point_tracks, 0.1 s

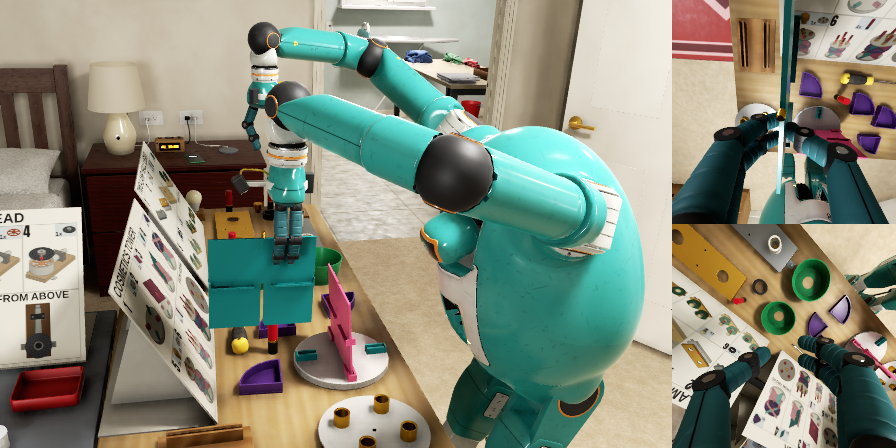R -162 -179 1475, -3 93 36, 84 22 -49, 29, tips 0 -23 145, 12 23 146, -12 23 146. L -84 46 1030, -7 94 33, -23 -33 92, 0, tips 0 8 145, 12 -7 146, -12 -7 146. Base. Camera 1524, 3 -93 -37
0: (263.8, 91.6, 1.432)
1: (255.7, 142.8, 1.488)
2: (272.8, 146.3, 1.463)
3: (0.000, -0.023, 0.145)
4: (0.012, 0.023, 0.146)
5: (-0.012, 0.023, 0.146)
10: (285.4, 179.5, 0.991)
11: (281.2, 249.8, 1.039)
12: (283.1, 254.5, 1.021)
13: (0.000, 0.008, 0.145)
14: (0.012, -0.007, 0.146)
15: (-0.012, -0.007, 0.146)
base: (0.000, 0.000, 0.000)

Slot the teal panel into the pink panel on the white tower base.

0: (263.8, 91.7, 1.432)
1: (255.6, 142.8, 1.488)
2: (272.8, 146.4, 1.463)
3: (0.000, -0.024, 0.145)
4: (0.012, 0.023, 0.147)
5: (-0.012, 0.023, 0.147)
10: (312.5, 160.2, 1.026)
11: (306.5, 229.3, 1.074)
12: (308.6, 233.4, 1.055)
13: (0.000, -0.019, 0.128)
14: (0.012, 0.014, 0.135)
15: (-0.012, 0.013, 0.135)
